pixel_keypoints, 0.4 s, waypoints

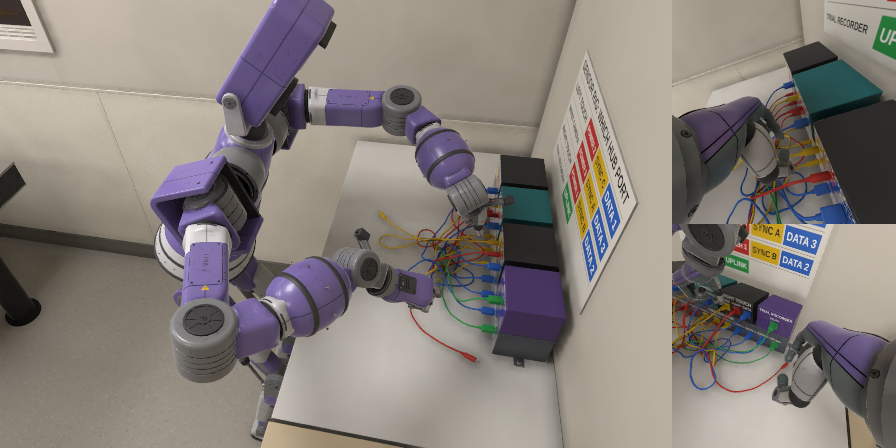R 162 155 1059, 12 45 89, 99 5 -15, 12, tips 17 28 107, 17 66 108, 7 43 74, -10 40 66. L 358 14 1257, 30 74 60, -8 64 -76, 8, tips 16 -30 106, 18 -63 108, 6 -44 69, -10 -41 61. Base. Camera 1041, -3 -72 -69

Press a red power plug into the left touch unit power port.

R577579500567608500585609499t500500500i500500500m500500500r500500500 L625443490634505493632491496t500500500i500500499m500500505r500501505 B500500500
